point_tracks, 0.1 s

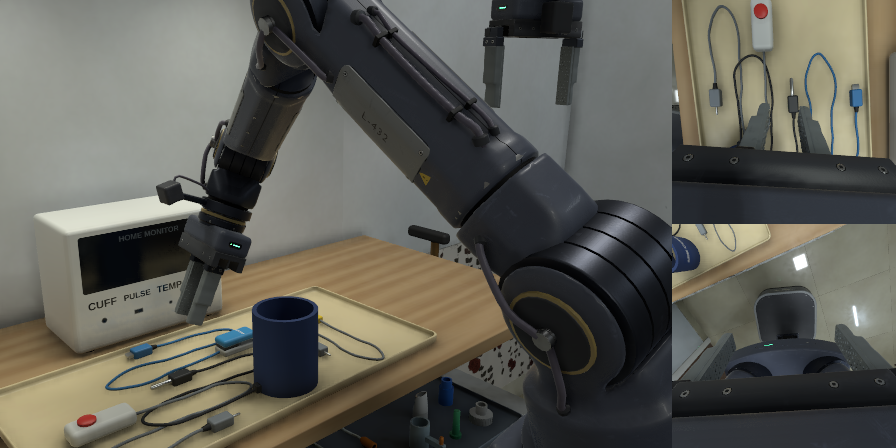R 250 -164 806, -1 97 26, 90 -11 43, 110. L -195 116 838, -33 94 1, -57 -21 79, 31. Base. Camera 447, 1 -97 -26
0: (537.2, -2.8, 0.774)
1: (488.8, 96.8, 0.778)
2: (565.8, 94.6, 0.834)
10: (219.1, 225.2, 0.836)
11: (182.4, 303.6, 0.858)
12: (197.0, 315.7, 0.817)
base: (0.000, 0.000, 0.000)

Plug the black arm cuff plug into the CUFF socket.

0: (537.1, -3.0, 0.774)
1: (488.6, 96.7, 0.778)
2: (565.5, 94.6, 0.834)
10: (211.5, 250.7, 0.863)
11: (173.0, 327.6, 0.875)
12: (191.7, 339.4, 0.839)
